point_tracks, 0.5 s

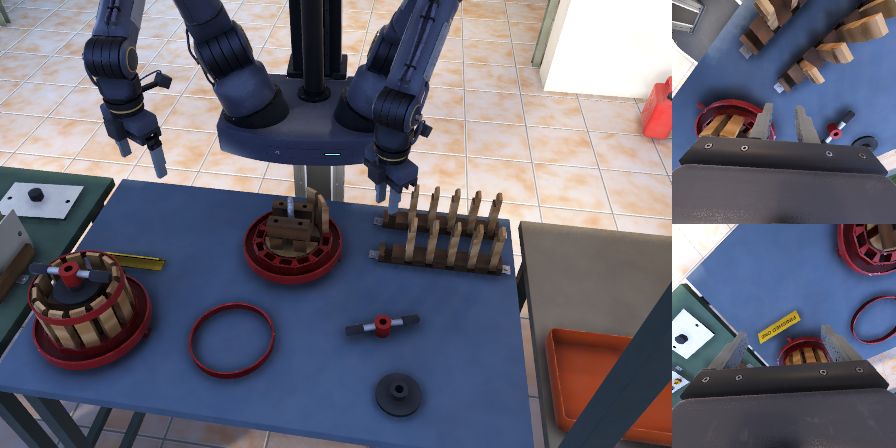R -388 -127 1098, -1 71 71, 80 43 -42, 100. L 106 -45 1136, -1 71 70, 58 58 -58, 30. Base. Camera 931, 0 -71 -70
0: (126.1, 108.5, 1.013)
1: (122.9, 148.3, 1.123)
2: (161.8, 171.3, 1.073)
10: (390.6, 155.0, 1.052)
11: (393.6, 207.9, 1.122)
12: (378.4, 194.5, 1.151)
base: (0.000, 0.000, 0.000)

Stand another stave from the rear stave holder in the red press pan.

0: (126.0, 108.5, 1.013)
1: (122.8, 148.4, 1.124)
2: (161.7, 171.3, 1.073)
10: (416.4, 161.2, 1.050)
11: (422.2, 209.3, 1.129)
12: (398.2, 205.0, 1.138)
